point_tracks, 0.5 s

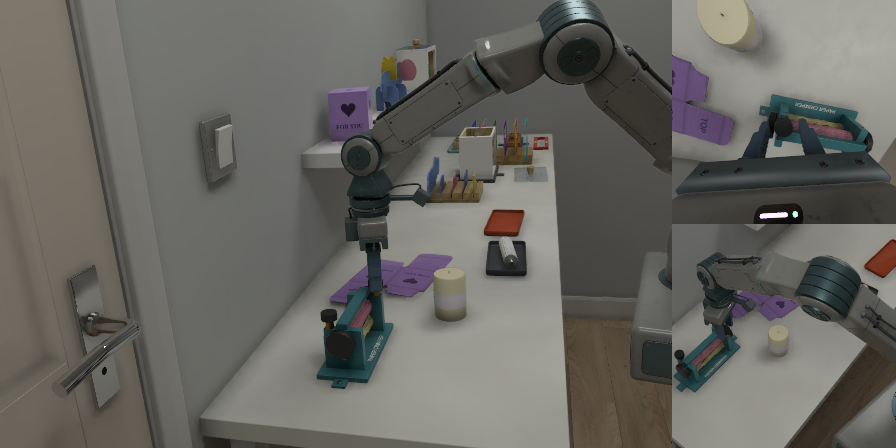R 68 96 1153, 8 95 29, 0 29 -96, 41. Base. Camera 543, -8 -95 -30
0: (369.7, 212.3, 1.118)
1: (373.0, 271.8, 1.182)
2: (375.0, 284.9, 1.124)
base: (0.000, 0.000, 0.000)

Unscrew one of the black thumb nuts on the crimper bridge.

0: (369.9, 212.7, 1.118)
1: (373.8, 276.3, 1.164)
2: (374.5, 281.0, 1.143)
